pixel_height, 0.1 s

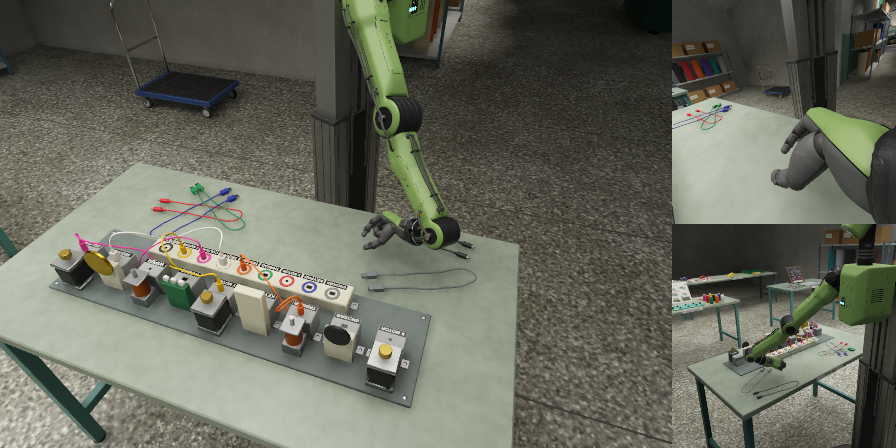R 73 742 788, -71 70 2, -6 -9 99, 16, tips 15 25 124, 15 68 125, 6 43 74, -10 40 66. Base. Camera 796, -1 66 75, 100 1 0

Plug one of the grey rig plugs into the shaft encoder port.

R366239054500500500499t500500500i500500500m500500499r500500500 B558499481
